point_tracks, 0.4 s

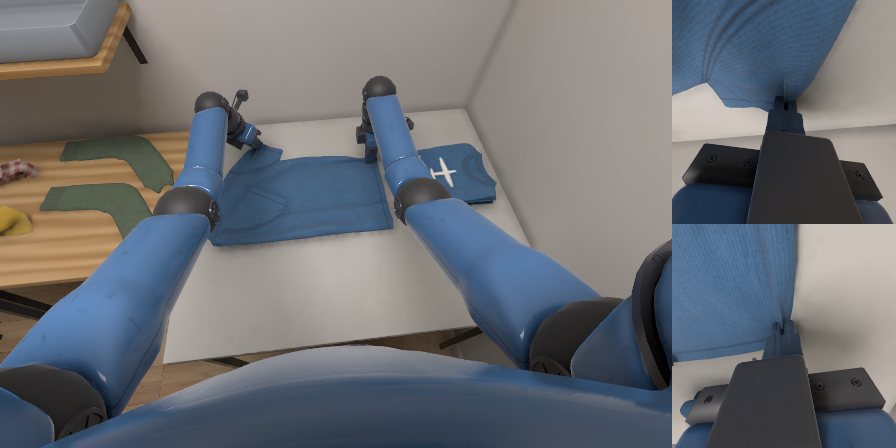R 102 -198 900, 0 49 87, -12 -86 49, 4. L -244 -244 921, 21 12 97, -88 -41 24, 3. Base. Camera 1483, 0 -49 -87
0: (373.4, 126.1, 0.796)
1: (369.7, 160.0, 0.894)
2: (368.3, 154.0, 0.906)
10: (234.7, 126.7, 0.804)
11: (252.4, 142.3, 0.924)
12: (258.5, 144.8, 0.918)
base: (0.000, 0.000, 0.000)

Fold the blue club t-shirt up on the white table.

0: (373.6, 126.0, 0.794)
1: (369.6, 158.9, 0.895)
2: (368.4, 153.4, 0.905)
10: (235.0, 127.0, 0.804)
11: (252.7, 141.2, 0.923)
12: (258.2, 143.6, 0.919)
